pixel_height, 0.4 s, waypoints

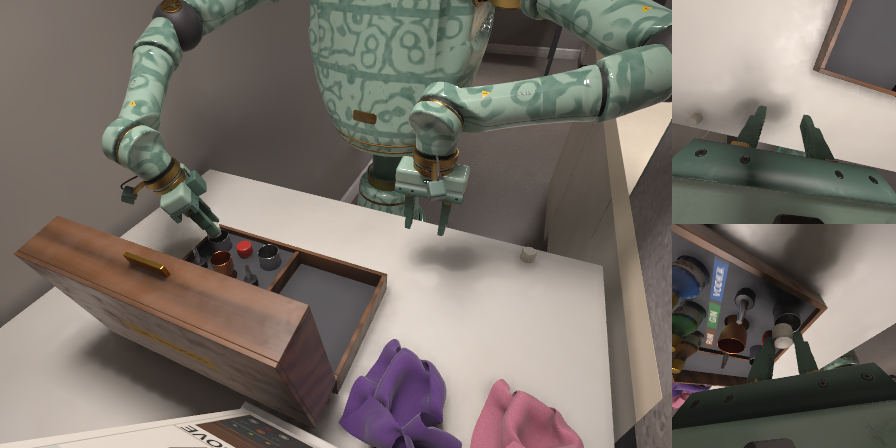R -273 481 586, 36 93 11, -30 0 95, 27. L 140 451 529, -1 100 0, -93 -1 38, 48. Base. Camera 584, -3 64 77, 100 5 0

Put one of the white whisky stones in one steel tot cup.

R214223099500500500495 B500500500
